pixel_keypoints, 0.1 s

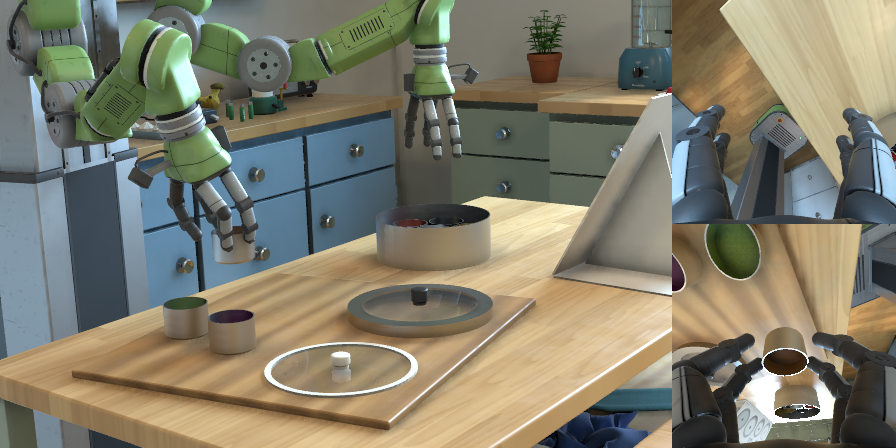R -149 14 1478, 29 87 39, -60 -15 79, 60, tips 18 -38 139, 18 38 139, -18 34 148, -18 -32 148. L 175 -142 2037, 4 97 22, 27 20 -94, 126, tips 18 74 147, 18 -74 147, -18 -74 147, -18 74 147. Base. Camera 446, -5 -97 -22

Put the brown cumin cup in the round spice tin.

R370388507416518503386501508i500500500m500491499r500509499 L593284500 B500500500
